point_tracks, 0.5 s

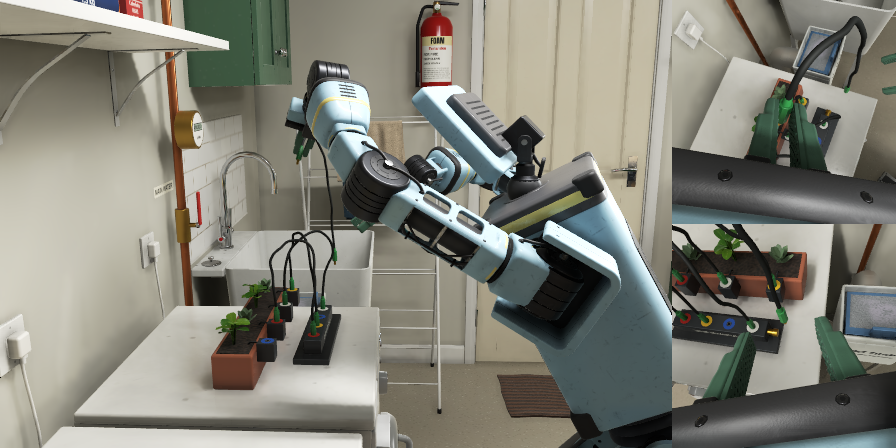R 61 1 1637, -76 65 -1, -23 -25 94, 55. L -78 -170 1426, -30 59 75, 95 26 18, 11. Base. Camera 1447, -2 -98 -22
0: (393.1, 193.2, 1.638)
1: (362.2, 227.0, 1.601)
2: (354.6, 219.9, 1.672)
10: (315.4, 110.0, 1.335)
11: (307.2, 150.2, 1.428)
12: (294.0, 146.3, 1.423)
base: (0.000, 0.000, 0.000)

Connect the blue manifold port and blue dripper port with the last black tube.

0: (390.4, 199.3, 1.639)
1: (359.6, 233.4, 1.602)
2: (352.1, 226.0, 1.673)
10: (315.5, 110.2, 1.335)
11: (305.0, 149.6, 1.427)
12: (296.4, 147.0, 1.424)
